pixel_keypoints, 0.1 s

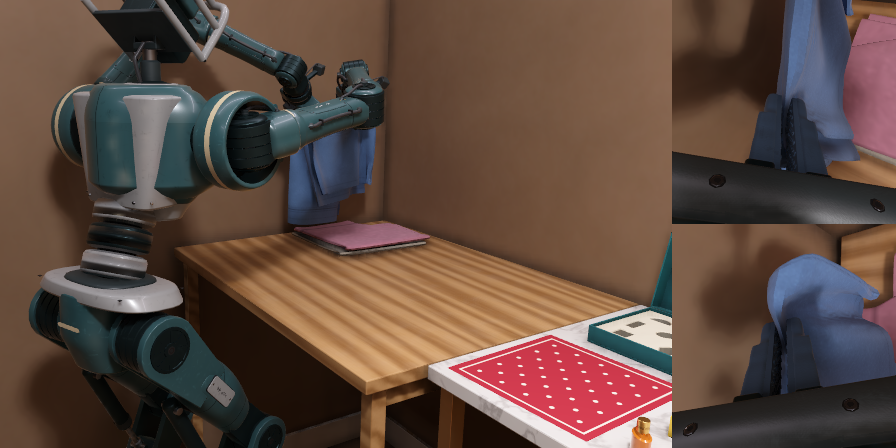R 54 -282 1839, 4 47 88, 59 70 -40, 7. L -69 -257 1706, 17 47 87, 63 62 -46, 6. Base. Camera 1227, 2 -97 -23

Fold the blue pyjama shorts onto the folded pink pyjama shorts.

R518308500516345499520351501 L463307499475354500471348498 B500500500
